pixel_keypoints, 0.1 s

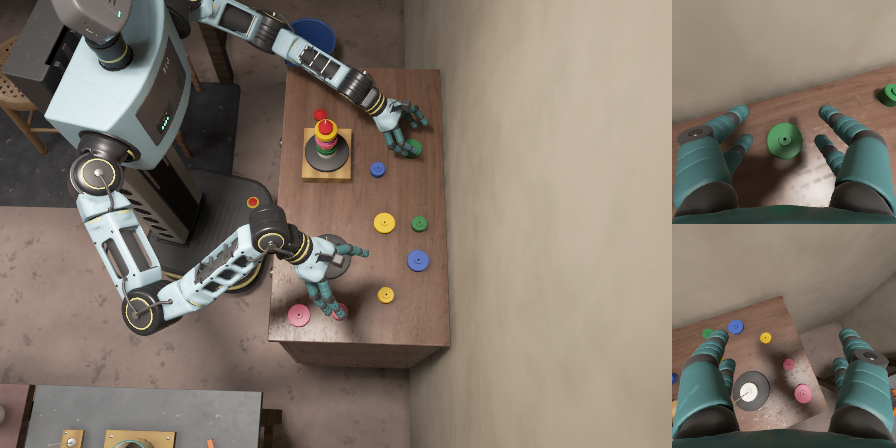R 18 114 1068, 61 48 63, -37 88 -31, 112, tips 19 -66 131, 19 66 131, -19 66 131, -19 -66 131. L 206 -231 1415, 73 47 50, -35 88 -32, 72, tips 19 44 131, 19 -44 131, -19 -44 131, -19 44 131. Base. Camera 1332, -1 -33 -94

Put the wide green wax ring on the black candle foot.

R469543500t500500500i500500500m500500500r500500500 L545329501570391500582344502t500501499i500500500m500500500r500500500 B500500500
